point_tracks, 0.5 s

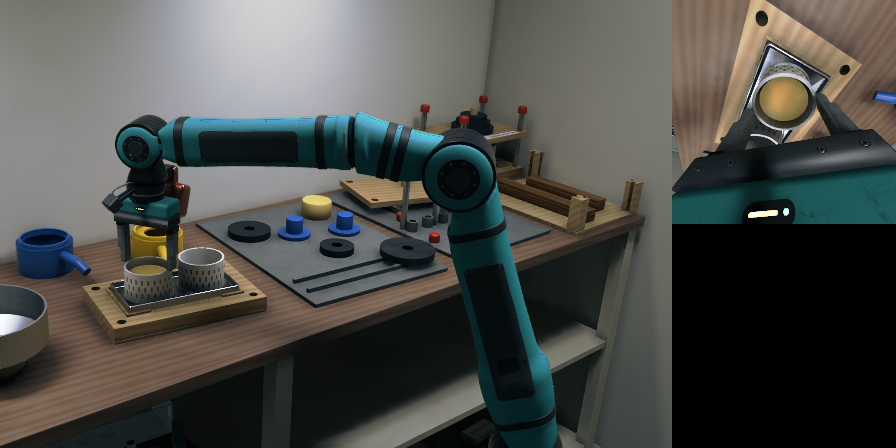R -348 64 1549, -6 93 36, -95 -16 27, 85. Base. Camera 749, 6 -93 -36
0: (145.7, 196.7, 1.506)
1: (172.8, 262.6, 1.535)
2: (122.4, 252.8, 1.564)
base: (0.000, 0.000, 0.000)

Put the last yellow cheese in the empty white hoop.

0: (184.3, 165.6, 1.584)
1: (209.3, 228.9, 1.613)
2: (160.7, 220.1, 1.641)
